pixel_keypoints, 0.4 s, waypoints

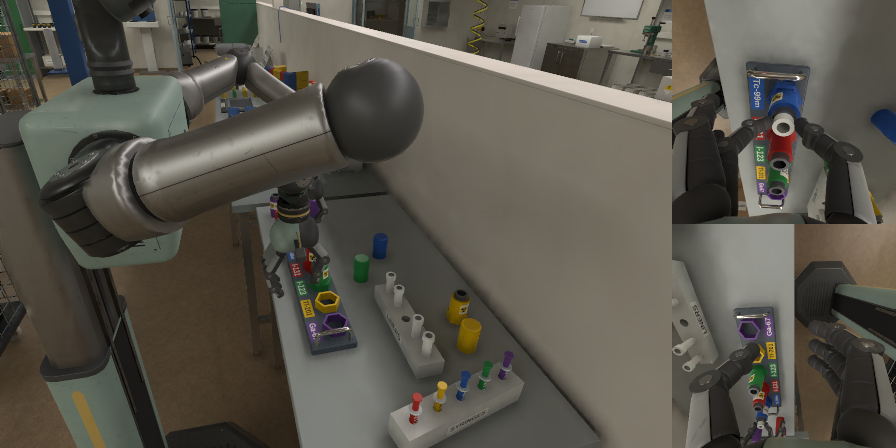R -80 113 814, -2 87 49, -96 12 -26, 57, tips 0 -38 145, 23 36 146, 0 37 147, -23 36 146. L -84 -1 1218, -3 90 44, 97 -8 24, 22, tips 0 20 145, 23 -78 145, 0 -20 146, -23 -81 144. Base. Camera 721, 2 -87 -49

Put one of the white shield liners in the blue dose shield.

R458505500478578500440587500t500500500i500500500m500500500r500500500 L472435489481491490464493489t500505500i500497499m500496500r500498499
